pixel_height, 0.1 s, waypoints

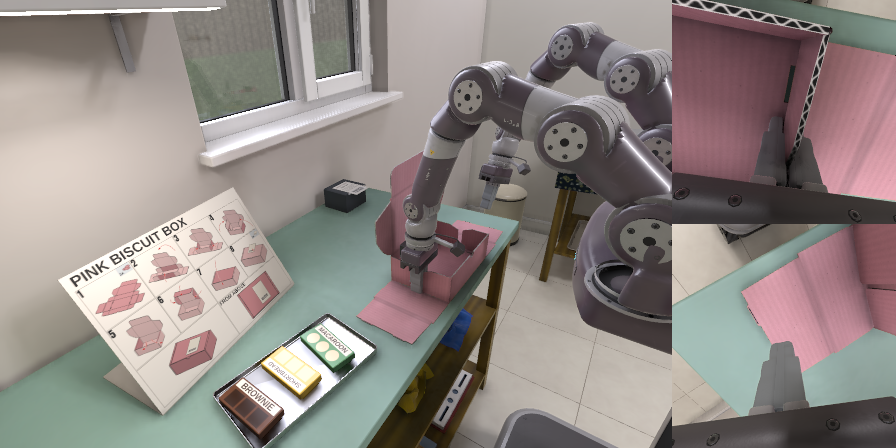R 428 519 1027, -27 94 -20, -77 -33 -54, 0. L 161 582 728, 0 100 0, -65 0 -76, 6. Base. Camera 600, -4 47 88, 100 8 0

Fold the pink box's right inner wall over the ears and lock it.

R487203072501474507500 L418286015499500499494 B500500500
